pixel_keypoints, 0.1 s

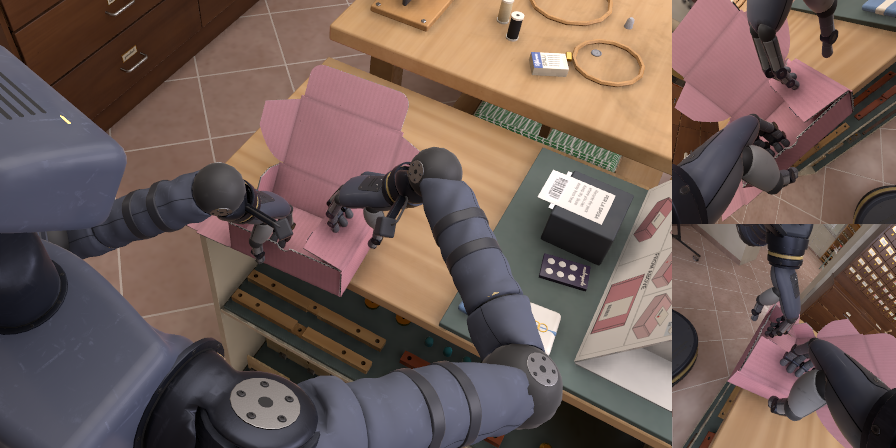R 33 15 1142, -3 61 79, -84 -44 31, 49, tips 15 16 124, 21 83 127, 4 77 126, -13 77 121, -27 79 109. L -110 40 1174, -11 70 70, -58 53 -62, 33, tips 15 -23 124, 21 -72 125, 5 -70 125, -12 -68 122, -29 -70 110. Base. Camera 1800, 3 -62 -78

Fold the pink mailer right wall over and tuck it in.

R523442504536528504502503503t500500500i500499500m500501500r500500500l500500500 L432454488420546491443515493t500505500i500496500m500494500r500492500l501492499 B500500500
